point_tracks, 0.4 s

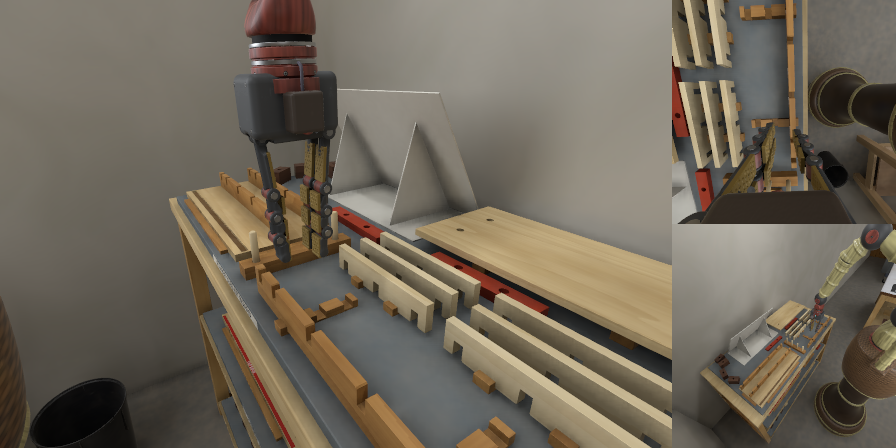R -43 18 423, 3 92 39, -86 23 -46, 28. Base. Camera 321, -3 -92 -38
0: (289.1, 133.3, 0.376)
1: (315.7, 233.2, 0.434)
2: (278.7, 243.5, 0.412)
base: (0.000, 0.000, 0.000)

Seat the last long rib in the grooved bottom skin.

0: (319.1, 164.3, 0.299)
1: (347.1, 281.3, 0.357)
2: (303.6, 297.0, 0.334)
